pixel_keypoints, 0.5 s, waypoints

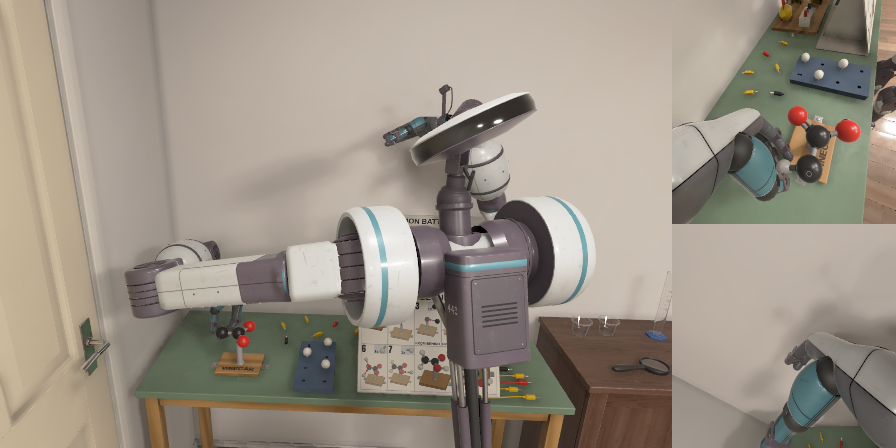R 168 -266 1460, -93 34 13, 7 -20 98, 119, tips 21 -14 152, 30 130 154, 6 130 155. L -371 344 1520, -20 96 -19, -67 -27 -69, 14, tips 14 -40 152, 34 -74 154, 8 -74 154. Base. Camera 926, 1 -95 -32

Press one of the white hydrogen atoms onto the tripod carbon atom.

R589350499t500500500 L397603495385657498391658492t510467487i497516494m500517492 B500500500
